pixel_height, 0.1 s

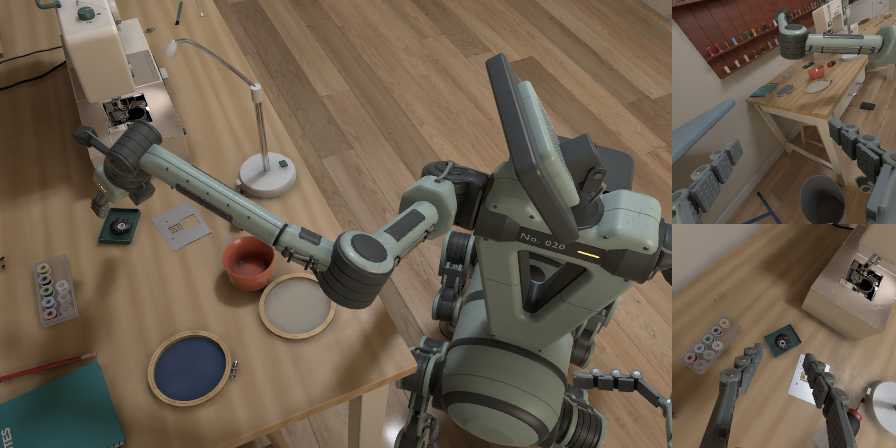R -373 776 702, -40 83 38, 69 0 72, 60. L 289 749 302, -92 30 24, 31 22 93, 116. Camera 913, -1 77 64, 100 1 0

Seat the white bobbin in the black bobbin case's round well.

R119195147506501506500 L572418163500500500500
